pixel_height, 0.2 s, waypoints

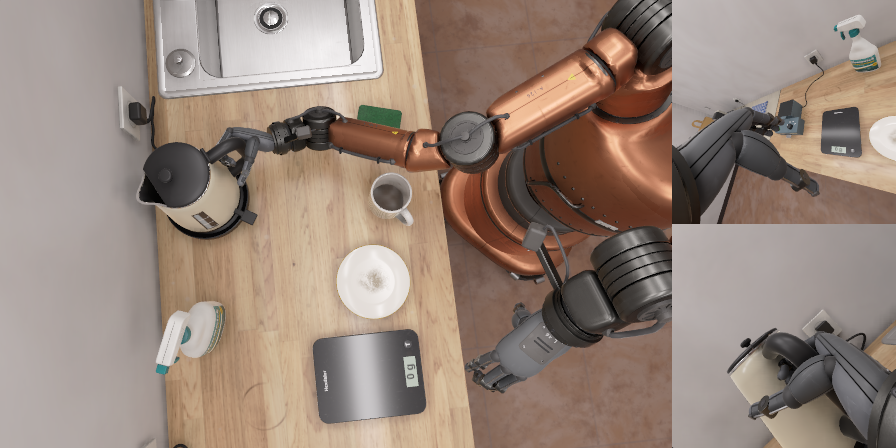R -209 918 236, -54 -19 -82, -81 -13 57, 25, tips 13 -10 103, 16 27 81, 5 28 79, -8 27 74. L 209 655 -57, 0 100 0, 63 0 78, 81, tips 13 10 103, 18 -89 104, 3 -89 105, -11 -90 102. Camera 1086, 1 99 14, 100 -1 0

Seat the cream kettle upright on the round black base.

R222159163505500488554t501501501i501559525m498560527r498563528 L496338431
